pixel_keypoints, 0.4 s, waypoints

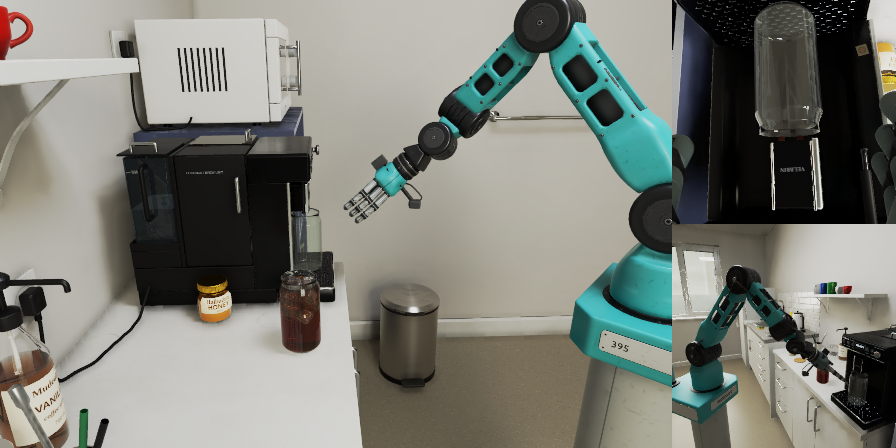R 49 -46 1109, -75 58 32, -14 34 -93, 102, tips 0 -59 122, 19 57 124, 0 58 123, -19 58 124. Camera 533, -1 -94 -33

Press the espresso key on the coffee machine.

R556359483518401486513420478t500500500i500500500m500500500r500500500
